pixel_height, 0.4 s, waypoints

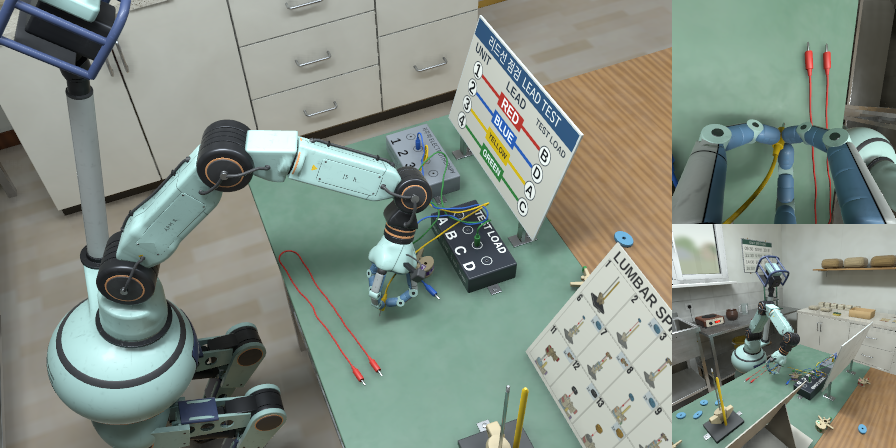R -35 1275 910, -27 86 -42, -96 -25 12, 6, tips 0 -14 132, 5 3 139, -10 9 133. Base. Camera 1322, -7 74 66, 100 10 0

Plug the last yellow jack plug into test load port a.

R361235141519519486494t500507495i496498497m509491492 B500500500
